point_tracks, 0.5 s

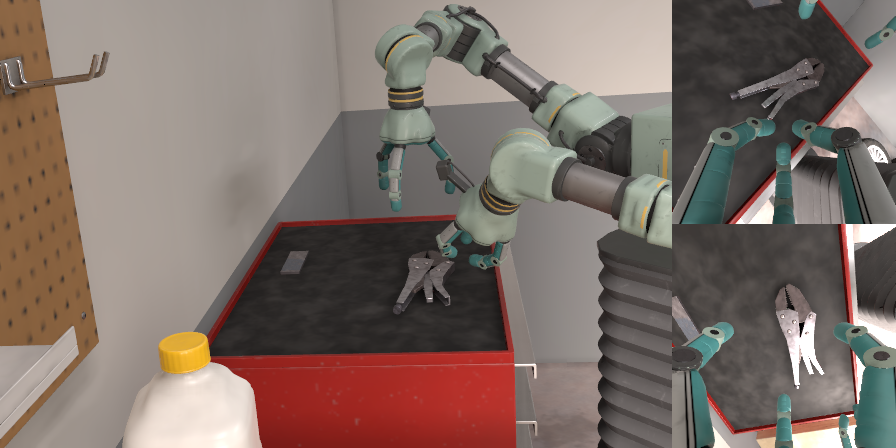R 129 -58 1496, 7 94 34, 59 23 -77, 123, tips 0 -70 147, 60 35 147, -60 35 147. L 198 37 1314, -18 49 85, 24 -82 52, 25, tips 0 20 146, 18 -10 146, -18 -11 147. Camera 1499, -8 -95 -29
0: (405.9, 122.0, 1.455)
1: (382.7, 181.5, 1.551)
2: (437.3, 198.0, 1.440)
3: (0.000, -0.070, 0.147)
4: (0.060, 0.035, 0.147)
5: (-0.060, 0.035, 0.147)
10: (490.6, 207.8, 1.211)
11: (466.6, 235.1, 1.325)
12: (462.0, 259.6, 1.302)
13: (0.000, 0.020, 0.146)
14: (0.018, -0.010, 0.146)
15: (-0.018, -0.011, 0.147)

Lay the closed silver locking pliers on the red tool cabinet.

0: (405.1, 118.7, 1.454)
1: (381.9, 178.3, 1.550)
2: (436.6, 194.7, 1.439)
5: (-0.061, 0.035, 0.146)
10: (490.8, 204.3, 1.208)
11: (466.7, 232.1, 1.322)
12: (462.2, 256.2, 1.299)
13: (0.000, 0.019, 0.146)
